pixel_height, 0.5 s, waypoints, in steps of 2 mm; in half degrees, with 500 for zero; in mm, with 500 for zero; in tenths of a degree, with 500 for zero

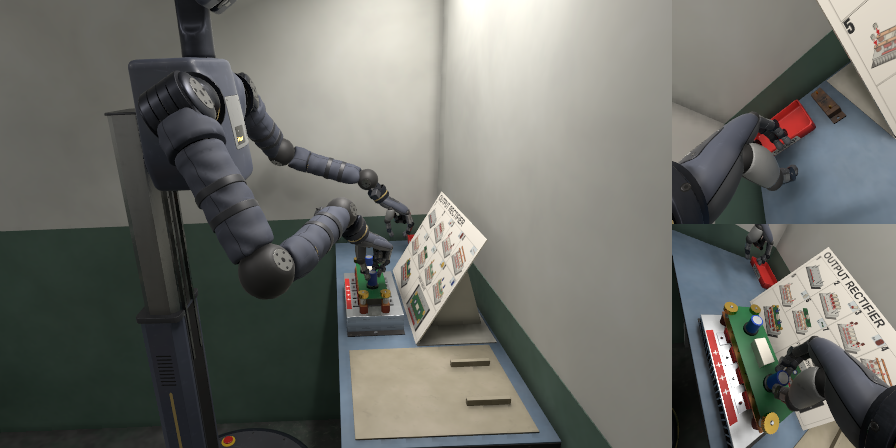R 74 496 1055, 3 100 1, 75 -3 66, 16, tips 15 31 124, 24 62 125, 7 62 125, -10 43 56, -22 41 51. L 199 545 1483, 0 100 1, -100 0 -1, 32, tips 15 -23 124, 24 -70 125, 6 -70 125, -10 -41 66, -21 -39 59. Base. Camera 1475, -1 32 95, 100 4 0

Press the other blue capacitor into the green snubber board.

R371278481500500500485t503524491i498487496m499488495r500500500l501499501 L397232465500500500499t500500500i500499500m500500500r500500500l501500500 B500500500
